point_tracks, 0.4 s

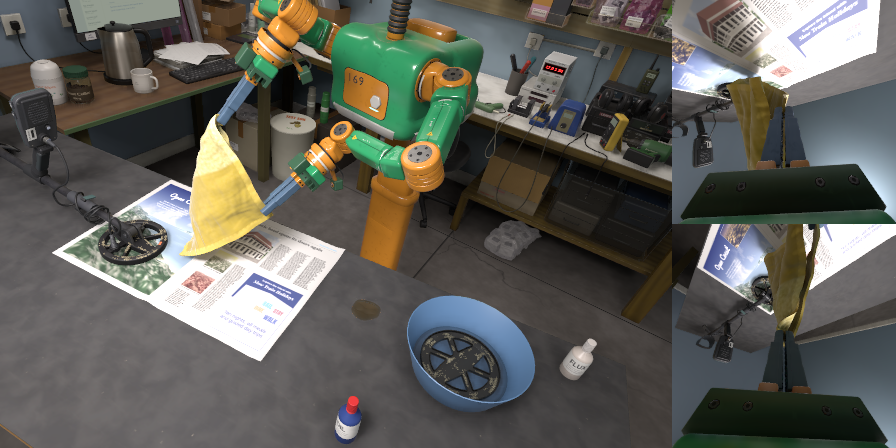R -211 -203 812, -64 68 34, 27 62 -74, 2. L -151 -34 924, -75 66 1, 49 57 -66, 3. Camera 721, 11 -78 -61
0: (260.0, 63.6, 0.771)
1: (222.3, 112.8, 0.820)
2: (223.2, 118.0, 0.804)
10: (306.6, 170.1, 0.923)
11: (266.7, 210.1, 0.916)
12: (262.7, 204.4, 0.931)

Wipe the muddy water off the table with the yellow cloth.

0: (264.5, 69.7, 0.772)
1: (222.6, 118.0, 0.809)
2: (226.0, 123.5, 0.797)
10: (314.5, 167.8, 0.893)
11: (275.2, 210.8, 0.889)
12: (271.9, 206.3, 0.904)
